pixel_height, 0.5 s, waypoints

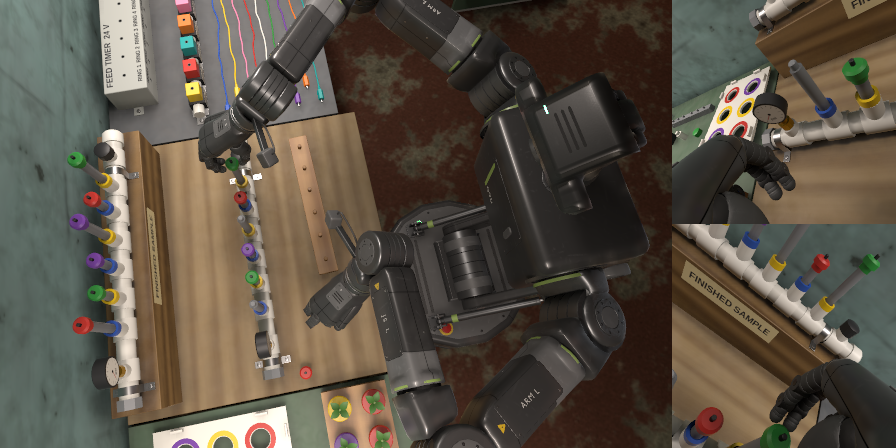R -203 812 359, 0 100 0, -98 0 -18, 25, tips 15 26 124, 24 66 125, 7 66 125, -10 43 56, -22 42 51. L -10 880 93, 0 100 0, 75 0 66, 40, tips 15 -19 124, 24 -74 125, 6 -75 126, -10 -40 66, -21 -39 59. Base. Camera 991, 0 96 28, 100 0 0

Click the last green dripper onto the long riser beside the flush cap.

R229159189500500500508t500499500i500504500m500504500r500497509l501497507 L328302111500500500501t500500500i500500500m500500500r500500500l500500500 B500500500
